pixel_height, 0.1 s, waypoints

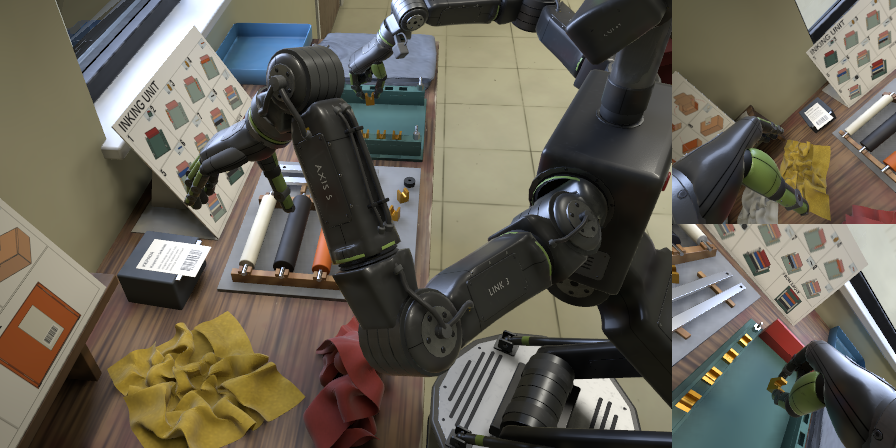R 44 716 1230, 10 99 13, -99 9 10, 6, tips 15 32 124, 16 61 125, 7 45 63, -10 42 56, -22 42 51. L -144 500 606, -1 100 0, 96 1 -29, 96, tips 15 12 123, 21 -106 124, 4 -106 125, -13 -107 122, -28 -104 102. Base. Camera 829, -3 67 74, 100 5 0

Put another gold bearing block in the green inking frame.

R362079112496501498494t502516494i502484494m500500500r499502499l500500500 L245196329500501500500 B500500500
